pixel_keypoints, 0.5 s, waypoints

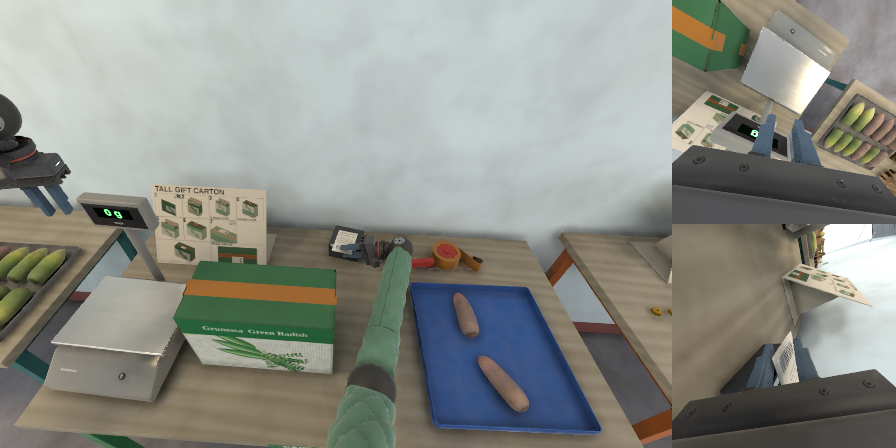R 34 101 1131, -93 6 36, -28 -76 -59, 26. L -605 -33 658, -2 74 67, -98 12 -16, 24. Base. Camera 915, 2 -74 -68

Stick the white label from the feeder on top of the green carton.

R537537501 L186404498 B500500500
